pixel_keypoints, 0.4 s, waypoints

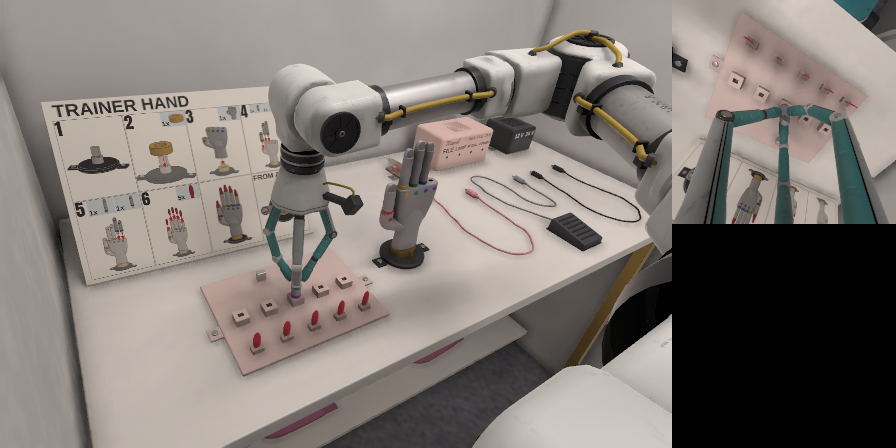R -63 87 692, -9 82 56, -85 23 -47, 10, tips 0 -10 198, 11 5 199, -11 6 199. Camera 525, 8 -82 -56

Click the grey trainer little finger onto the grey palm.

R465466480470558480455565483t500515495i477488490m523489490
